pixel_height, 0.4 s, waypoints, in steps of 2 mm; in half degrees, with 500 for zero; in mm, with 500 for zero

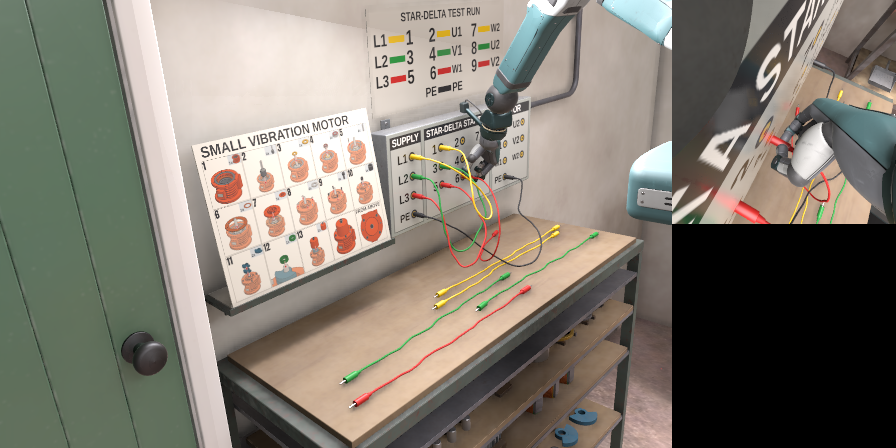R 312 403 1414, -64 77 -5, 61 54 57, 0, tips 17 36 106, 18 56 109, 7 45 63. Camera 1472, -3 33 94, 100 9 0

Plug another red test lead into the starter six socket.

R466179535500500500513t500489500i499513499m500499503
